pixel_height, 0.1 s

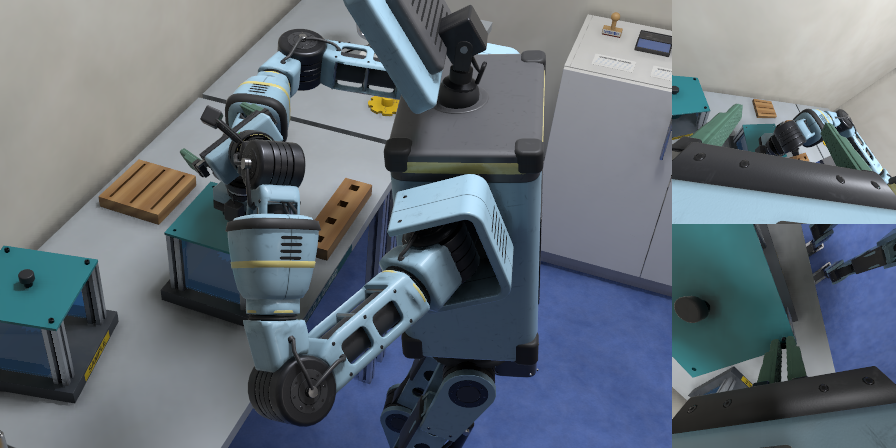R -134 1126 1363, 0 100 0, 87 0 -50, 9. L -160 795 1230, -46 29 84, 74 -39 55, 110. Base. Camera 1325, 2 62 78, 100 -3 0

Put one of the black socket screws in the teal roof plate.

R246243194500500500491 L217132530 B500500500
